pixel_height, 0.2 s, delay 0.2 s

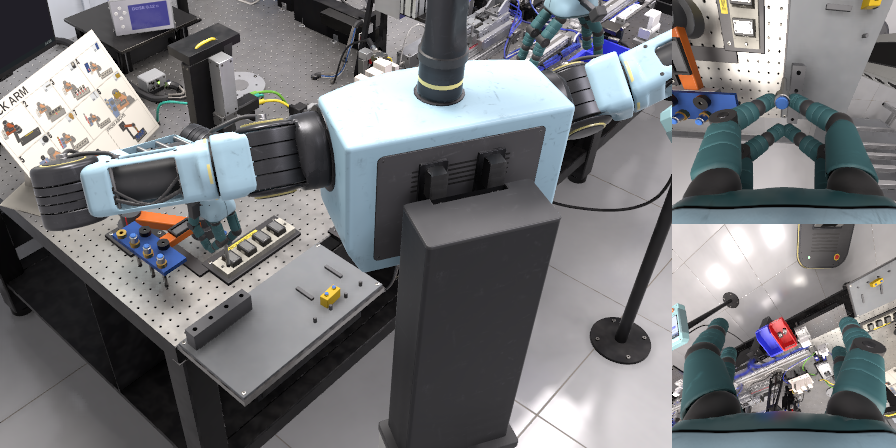R 397 684 1221, 0 100 0, -95 0 -30, 112, tips 19 -66 131, 19 66 131, -19 66 131, -19 -66 131. L -231 992 1064, 0 100 1, 77 1 -63, 9, tips 19 11 131, 19 -14 131, -19 -5 128, -19 5 128. Base. Camera 1180, 0 67 75, 100 0 0

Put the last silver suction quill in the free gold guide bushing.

R559052496 L171205220501484501491t500484492i500527487m500516491r500484491 B500500500
